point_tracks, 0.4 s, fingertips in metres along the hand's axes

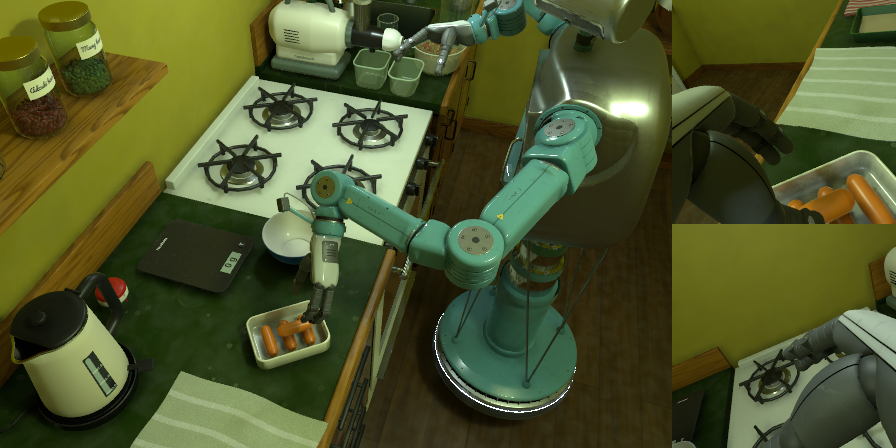R 185 -364 1273, -62 78 -12, -69 -47 55, 96, tips 15 -12 123, 21 106 124, 4 106 125. L -64 149 1072, -43 75 50, -35 -65 68, 55, tips 15 -12 124, 21 -82 126, 4 -82 125. Camera 982, -1 -70 -72
0: (449.1, 21.4, 1.287)
1: (437.8, 69.1, 1.241)
2: (397.8, 53.0, 1.305)
3 thumb: (0.015, -0.012, 0.123)
4 index: (0.021, 0.106, 0.124)
5 middle: (0.004, 0.106, 0.125)
10: (328.0, 255.7, 1.012)
11: (295.3, 287.3, 1.097)
12: (307.5, 316.7, 1.047)
13 thumb: (0.015, -0.012, 0.124)
14 index: (0.021, -0.082, 0.126)
15 middle: (0.004, -0.082, 0.125)

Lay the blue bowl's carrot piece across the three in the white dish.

0: (449.2, 21.4, 1.287)
1: (437.8, 69.1, 1.241)
2: (397.9, 53.0, 1.305)
10: (345.4, 235.6, 0.995)
11: (309.0, 265.3, 1.088)
12: (326.3, 303.2, 1.022)
13 thumb: (0.015, 0.000, 0.124)
14 index: (0.021, -0.093, 0.126)
15 middle: (0.004, -0.094, 0.125)
